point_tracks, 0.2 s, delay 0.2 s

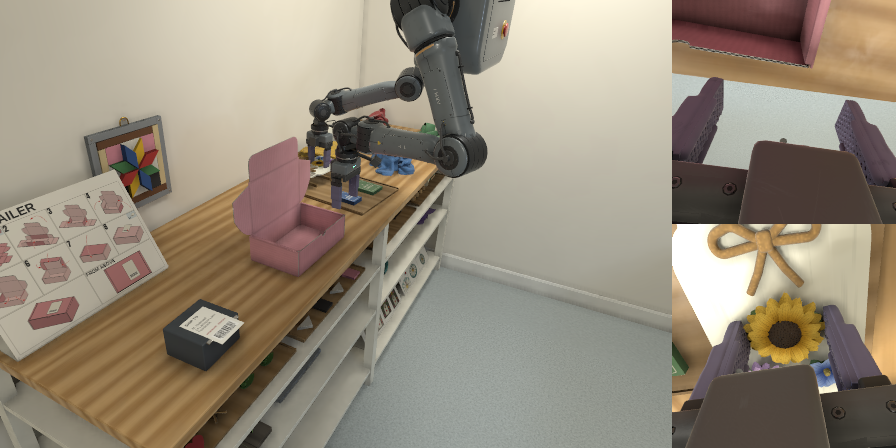R -68 -246 1852, -4 88 48, -83 -29 48, 62. L 27 -78 1404, -3 88 47, 50 -39 77, 94. Base. Camera 1586, 3 -88 -47
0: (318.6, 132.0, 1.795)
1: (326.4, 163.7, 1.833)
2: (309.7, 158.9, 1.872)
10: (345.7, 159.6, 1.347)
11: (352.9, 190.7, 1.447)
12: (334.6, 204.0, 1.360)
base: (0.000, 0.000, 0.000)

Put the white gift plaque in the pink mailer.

0: (333.8, 124.4, 1.741)
1: (341.2, 157.0, 1.780)
2: (324.5, 152.6, 1.816)
10: (345.7, 159.6, 1.347)
11: (352.8, 190.8, 1.447)
12: (334.5, 204.0, 1.360)
